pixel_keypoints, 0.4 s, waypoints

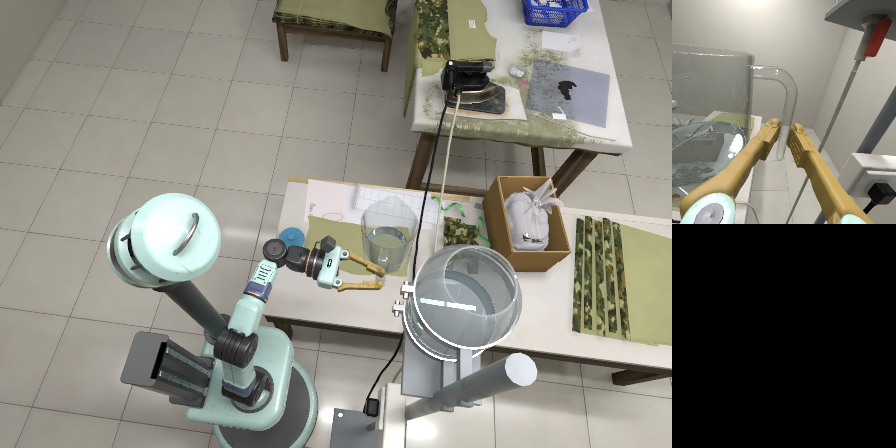R 88 115 905, 97 23 -7, -24 89 -38, 10. Camera 1486, 1 -46 -89

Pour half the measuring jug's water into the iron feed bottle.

R485549458543562456541576460
